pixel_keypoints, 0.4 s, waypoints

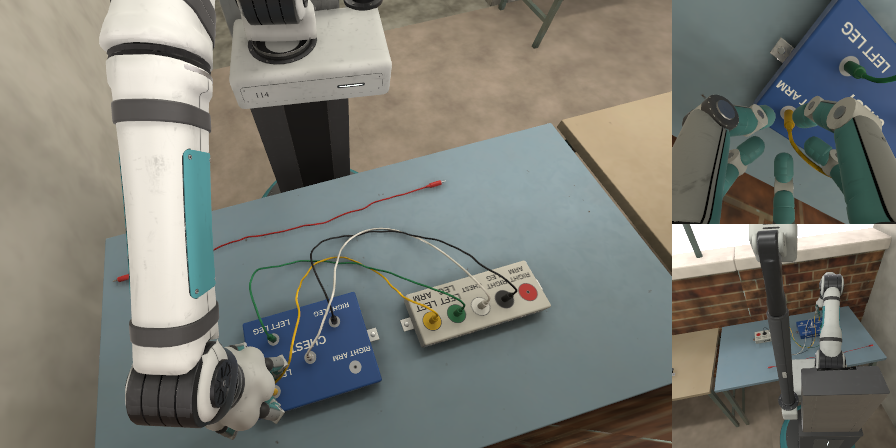R -128 260 527, 5 46 88, 100 -2 -5, 36, tips 0 -26 147, 24 -8 147, 16 22 146, -15 20 146, -25 -8 146. Base. Camera 1522, -5 -46 -89

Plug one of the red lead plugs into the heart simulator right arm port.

R390739495401743496433743496t500500500i500500500m499500500r500500500l500500500 B500500500
